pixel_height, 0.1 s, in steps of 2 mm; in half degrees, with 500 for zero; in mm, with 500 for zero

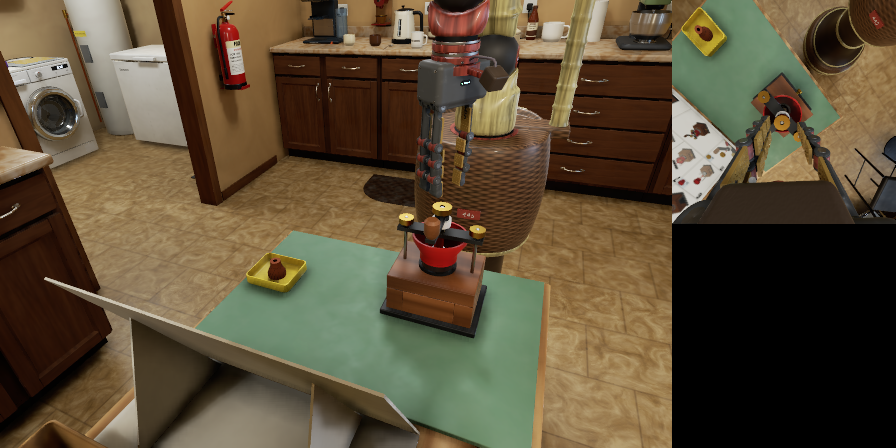R 160 293 629, 1 100 0, 89 0 46, 43. Camera 1399, -3 51 86, 100 5 0

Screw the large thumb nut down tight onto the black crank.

R449151570500483500539
